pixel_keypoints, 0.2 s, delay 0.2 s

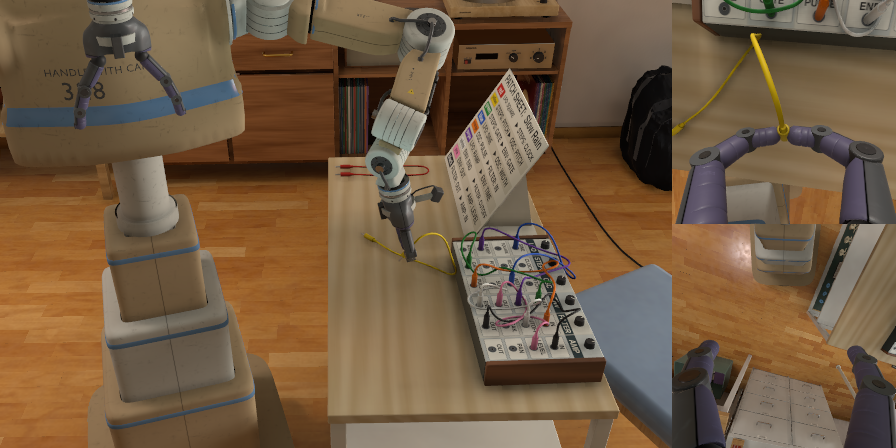R -309 -166 1123, 1 82 57, 96 -17 23, 126, tips 0 -74 146, 0 74 147. L 140 57 1465, 21 76 61, 16 59 -79, 5, tips 0 11 129, 0 -11 130. Base. Camera 1732, -2 -82 -57

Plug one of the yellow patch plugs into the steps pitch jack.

R281219501 L597449510627509509623500505t500482487i500528478 B500500500
